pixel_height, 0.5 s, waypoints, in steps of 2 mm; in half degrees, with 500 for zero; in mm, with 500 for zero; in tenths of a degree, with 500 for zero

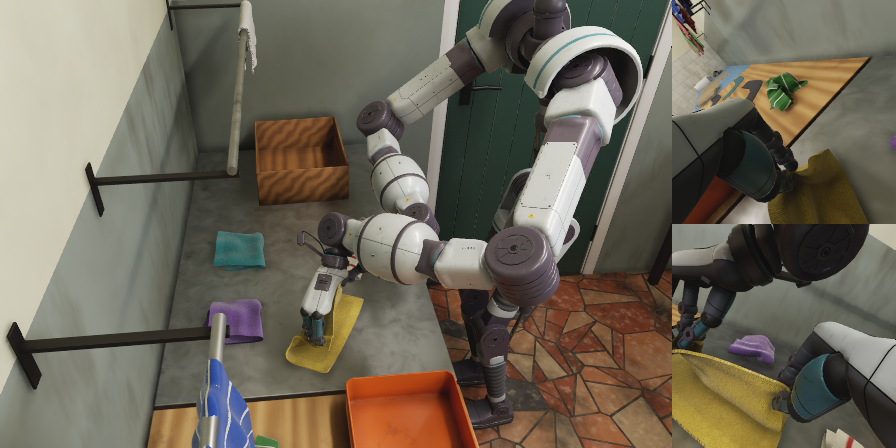R 4 1026 1126, -45 88 -15, -90 -44 8, 0, tips 23 47 154, 30 66 155, 6 60 155. L -54 1034 935, -3 99 -14, 28 14 95, 0, tips 21 -44 154, 34 -62 155, 6 -64 154. Base. Camera 1913, 0 60 80, 100 1 0

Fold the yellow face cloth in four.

R348286429505504508500t501524491i499485494m501493496 L319339431497504501500t503472490i495518492m500507496 B500500500
